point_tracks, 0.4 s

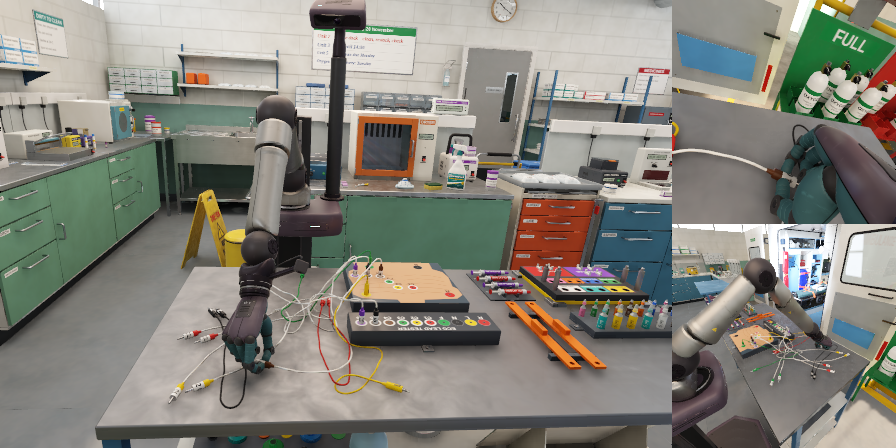R -140 277 772, 20 96 18, -32 24 -92, 0, tips 18 35 106, 19 55 108, 7 44 63, -10 41 57, -22 41 52. Base. Camera 506, 5 -95 -30
0: (246.5, 310.0, 0.750)
1: (264.4, 365.1, 0.782)
2: (259.3, 371.0, 0.763)
3: (0.018, 0.035, 0.106)
4: (0.019, 0.055, 0.108)
5: (0.007, 0.044, 0.063)
6: (-0.010, 0.041, 0.057)
7: (-0.022, 0.041, 0.052)
base: (0.000, 0.000, 0.000)

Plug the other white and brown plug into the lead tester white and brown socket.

0: (261.9, 301.1, 0.777)
1: (275.9, 358.1, 0.797)
2: (268.2, 362.6, 0.782)
3: (0.019, 0.043, 0.102)
4: (0.021, 0.045, 0.103)
5: (0.007, 0.045, 0.063)
6: (-0.011, 0.042, 0.056)
7: (-0.022, 0.041, 0.051)
